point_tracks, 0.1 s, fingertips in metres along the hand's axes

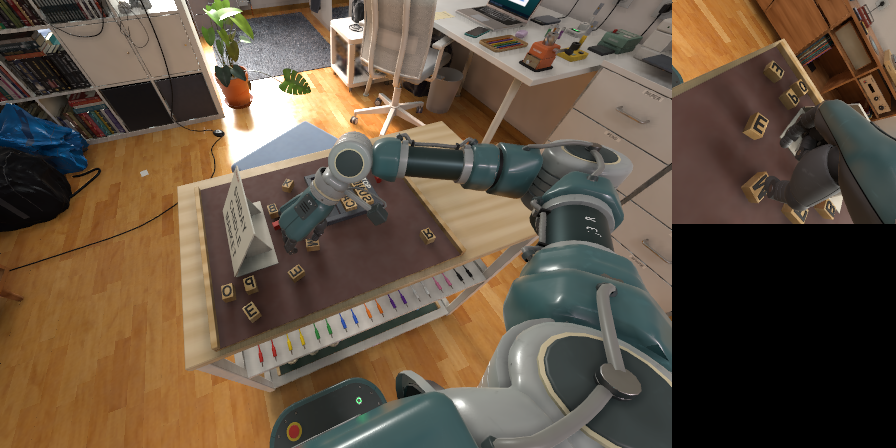R -67 41 564, -9 46 88, -81 48 -33, 23, tips 15 21 124, 15 73 125, 7 43 74, -10 40 66, -22 39 60. Base. Camera 550, 0 -58 -81
0: (302.5, 214.7, 0.458)
1: (312.0, 237.1, 0.571)
2: (295.2, 247.2, 0.557)
3 thumb: (0.015, 0.021, 0.124)
4 index: (0.015, 0.073, 0.125)
5 middle: (0.007, 0.043, 0.074)
6 ring: (-0.010, 0.040, 0.066)
7 little: (-0.022, 0.039, 0.060)
base: (0.000, 0.000, 0.000)

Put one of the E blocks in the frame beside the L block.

0: (294.4, 237.3, 0.438)
1: (304.3, 254.9, 0.551)
2: (287.1, 266.6, 0.536)
7 little: (-0.021, 0.039, 0.060)
